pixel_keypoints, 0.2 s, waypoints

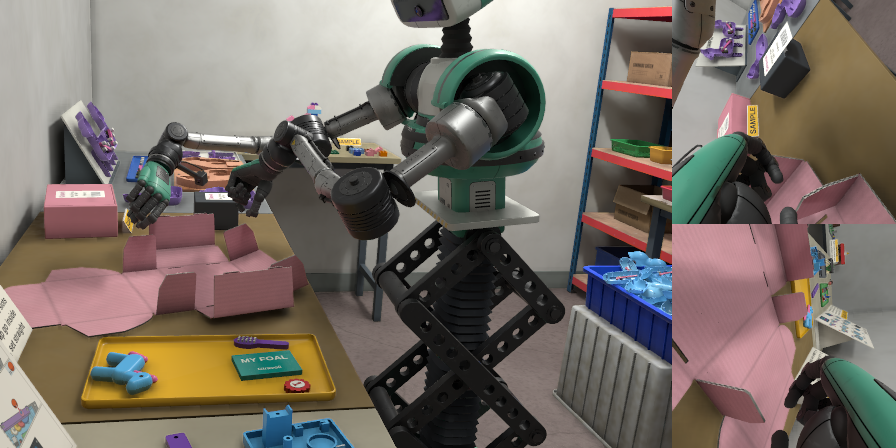R -413 4 1468, -61 78 -12, 49 25 -83, 13, tips 17 27 106, 18 66 108, 7 44 74, -10 40 66, -21 39 60. L -204 -18 1573, -40 92 4, 49 25 -83, 14, tips 17 -26 107, 17 -67 107, 6 -43 74, -10 -40 66, -21 -39 60. Base. Camera 495, 6 -97 -25

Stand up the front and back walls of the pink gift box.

R336453505296518506301525503t500500500i500500500m500500500r501500500l500500500 L429429504411508503404500506t500500500i500500500m500500500r500500500l500500500 B500499500
